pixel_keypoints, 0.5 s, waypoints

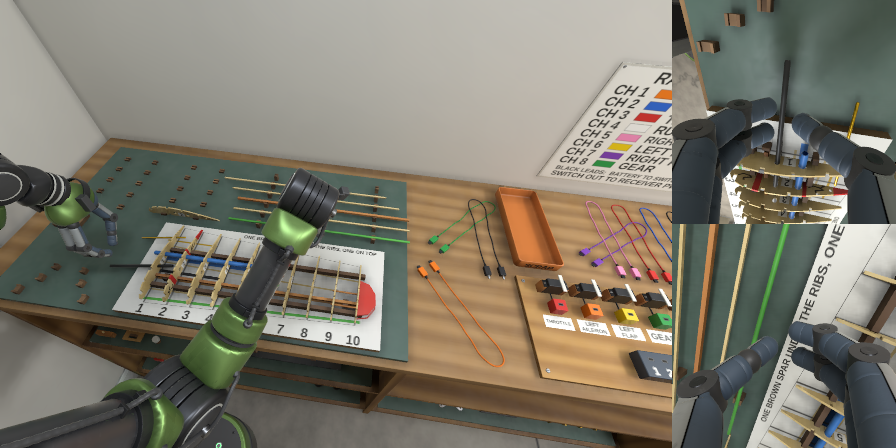R -55 3 693, 3 46 89, 26 86 -45, 9, tips 0 -14 146, 12 12 147, -12 13 147. L -495 46 650, 7 74 67, 15 -67 73, 12, tips 0 15 145, 12 -14 146, -12 -15 147. Base. Camera 650, 4 -62 -79

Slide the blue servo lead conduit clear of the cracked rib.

R413498428425521445437535450t500500500i500500500m500500500 L261466496297519505291533515t500499499i500500500m500500500 B500500500
